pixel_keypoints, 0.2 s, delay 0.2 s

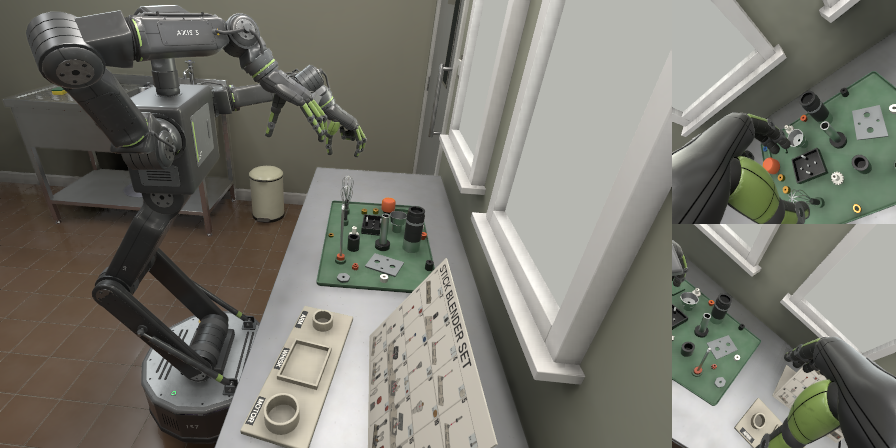R -92 -204 885, -4 86 51, 100 4 1, 96, tips 15 -12 123, 21 106 124, 4 106 125, -13 107 122, -28 104 102. L 23 -217 1178, -4 86 51, -100 -4 -1, 65, tips 15 -7 124, 24 -85 125, 6 -87 125, -10 -40 66, -22 -39 60. Base. Camera 721, 3 -86 -51

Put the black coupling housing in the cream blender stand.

R458280500433362500484365500 L515381517503438517524438516t501483499i499510500m500510499r500500498l501500498
